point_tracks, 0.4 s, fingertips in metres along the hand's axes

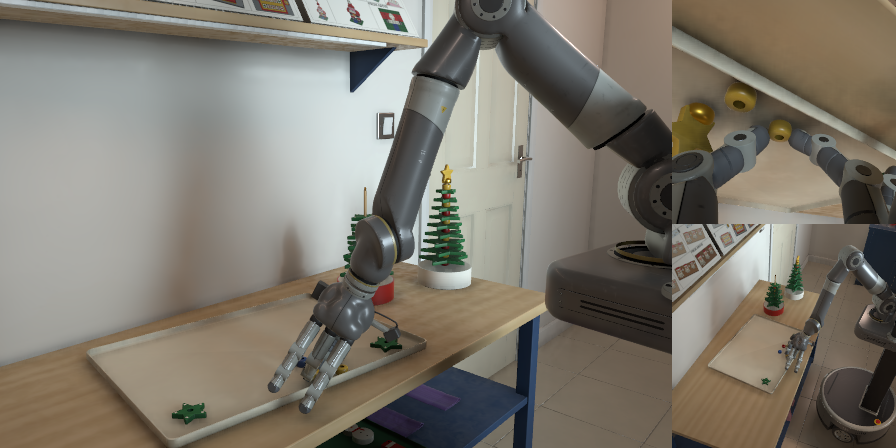R -40 259 1020, -43 84 32, -31 19 -93, 18, tips 0 -27 176, 30 120 161, 0 14 177, -30 116 165. Base. Camera 482, -1 -98 -20
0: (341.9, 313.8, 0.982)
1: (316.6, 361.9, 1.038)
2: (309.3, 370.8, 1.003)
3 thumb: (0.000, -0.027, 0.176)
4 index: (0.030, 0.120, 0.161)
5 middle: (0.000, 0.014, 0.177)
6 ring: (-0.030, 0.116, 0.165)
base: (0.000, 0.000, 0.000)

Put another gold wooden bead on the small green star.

0: (343.8, 282.8, 0.989)
1: (317.1, 333.8, 1.037)
2: (312.8, 338.5, 1.016)
3 thumb: (0.000, -0.021, 0.174)
4 index: (0.030, 0.107, 0.170)
5 middle: (0.000, 0.010, 0.176)
6 ring: (-0.030, 0.110, 0.169)
